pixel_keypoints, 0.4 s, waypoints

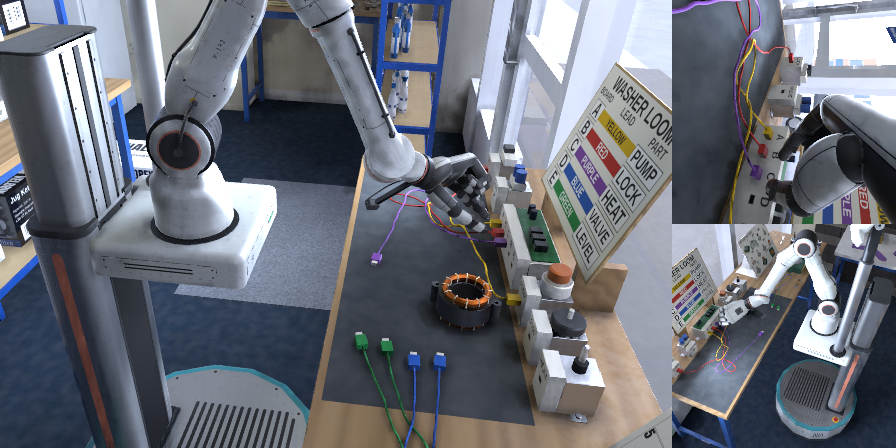R 314 -12 1200, 72 68 16, 33 -54 77, 16, tips 21 39 176, 21 93 178, 10 60 96, -14 59 85, -31 56 77. Base. Camera 1555, 3 -85 -52

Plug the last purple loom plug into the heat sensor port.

R588411519614484495626471495t500494500i500507500m500501509r499499509l501499506 B500500500
